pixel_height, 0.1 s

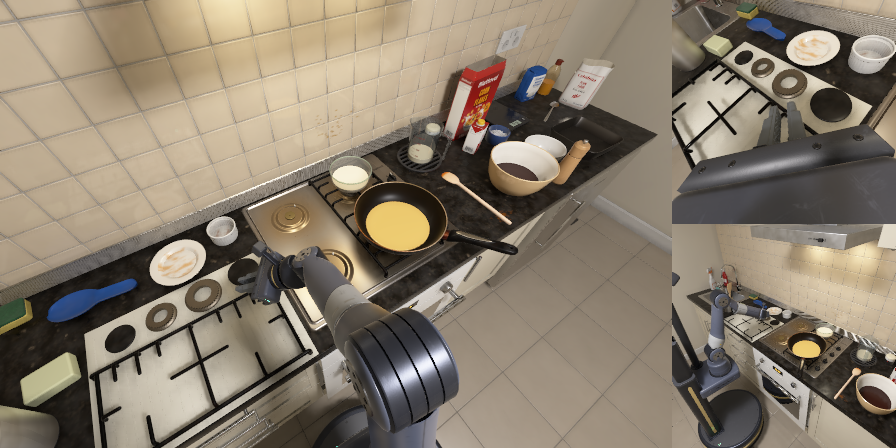R -238 668 349, -82 56 11, 9 -6 99, 12. Base. Camera 792, -1 78 63, 100 1 0

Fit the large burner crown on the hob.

R225282110496492494500
